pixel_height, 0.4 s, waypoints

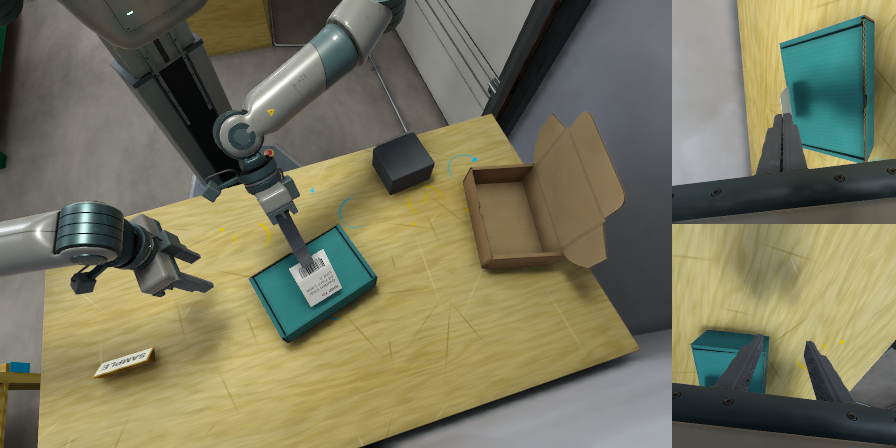R -309 678 209, 15 98 9, -51 0 86, 60. L -92 648 222, 33 77 -55, -39 64 66, 0. Base. Camera 836, -5 91 41, 100 5 0

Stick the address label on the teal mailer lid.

R198271158 L301258151500501500499 B500500500
